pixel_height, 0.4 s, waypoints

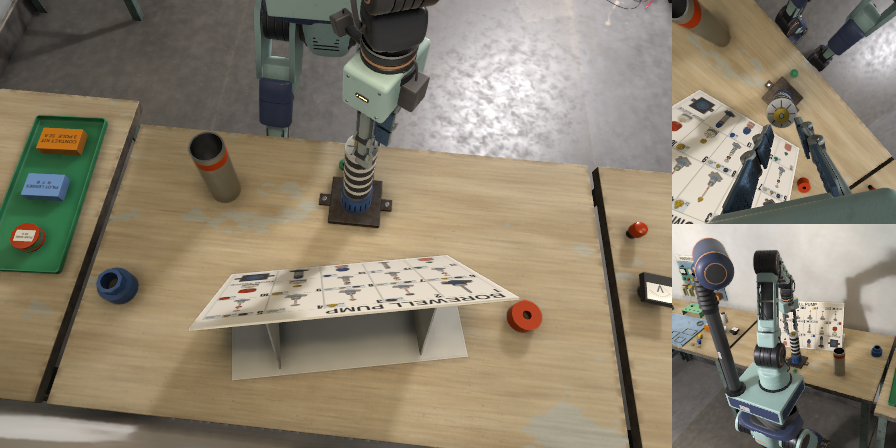R 64 555 372, 1 100 0, 59 -1 81, 39. Base. Camera 784, 1 92 40, 100 -1 0

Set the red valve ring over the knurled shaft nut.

R455197230497479496535 B500500500
